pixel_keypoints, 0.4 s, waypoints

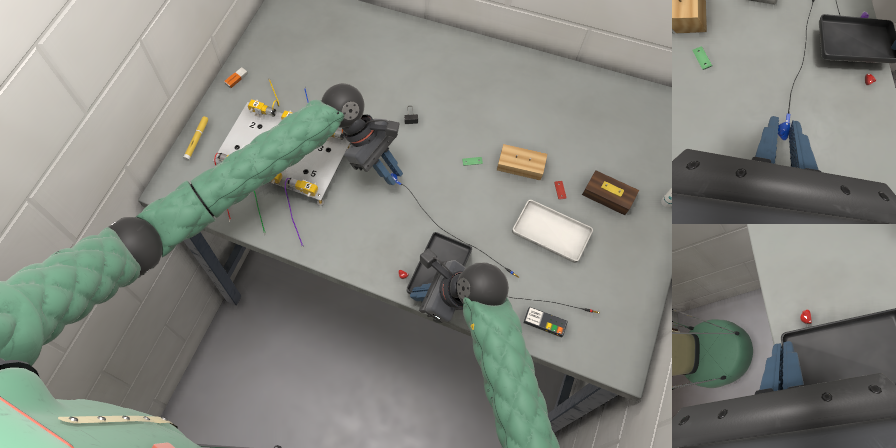R 168 143 1309, -43 15 89, 45 -82 36, 2. L 126 -107 1410, 54 64 55, -61 75 -27, 16. Camera 1298, -8 -43 -90

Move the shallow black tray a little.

R615598500580608501582598499 L579345405608407415615389411
